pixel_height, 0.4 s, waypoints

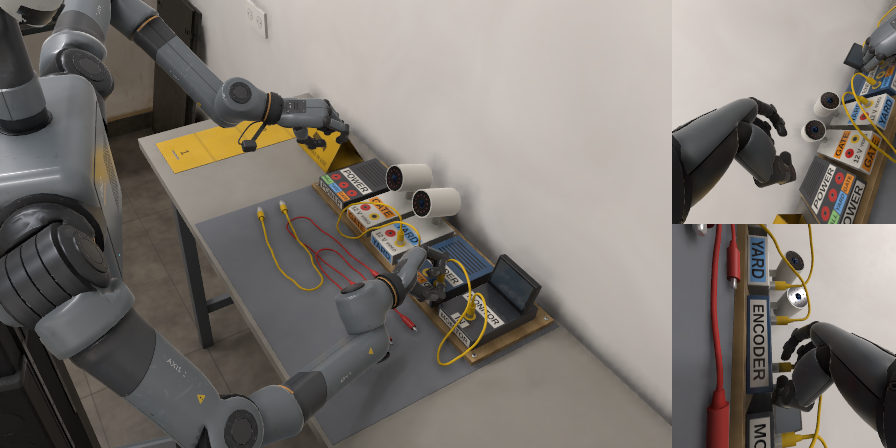R 222 866 849, 88 46 13, 8 -42 90, 12, tips 17 26 108, 26 66 109, 6 44 75, -13 40 67. L 4 731 1108, 51 81 28, -86 50 13, 13, tips 17 -26 108, 26 -66 109, 6 -44 75, -13 -40 67. Base. Camera 927, 1 65 76, 100 -1 0

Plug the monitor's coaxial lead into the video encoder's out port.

R438276066500500500501t500500500i500501500m500500500r500500500 L334151188493495503501t501500500i500500500m500500499r500499500 B500500500
